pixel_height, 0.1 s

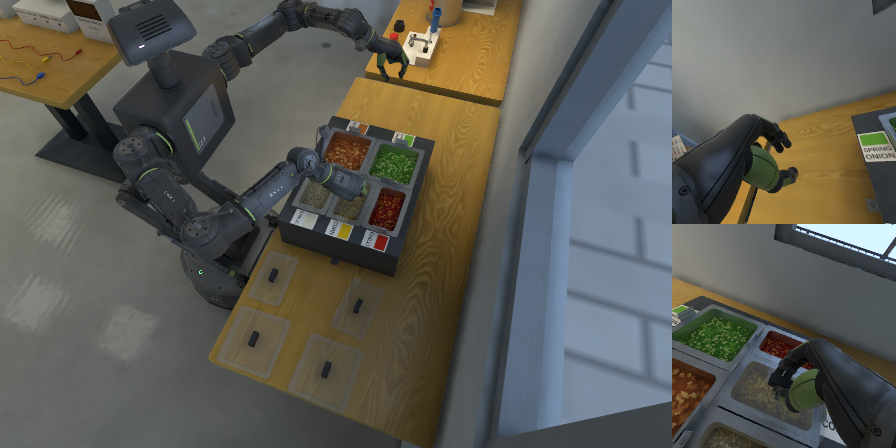R 43 895 695, 15 93 34, 94 -2 -35, 11, tips 15 34 124, 24 60 125, 6 60 124, -10 43 56, -22 42 51. L 184 806 1101, 25 96 -11, -97 24 -9, 30, tips 15 -24 125, 23 -69 126, 6 -69 125, -10 -40 66, -21 -39 60. Base. Camera 1065, -1 84 54, 100 1 0

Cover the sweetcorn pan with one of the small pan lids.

R352190161499499500489t502514495i499494498m499491496r500500500l501499501 L393074259500500500499t500500499i500500500m500500500r500500500l500500500 B500500500
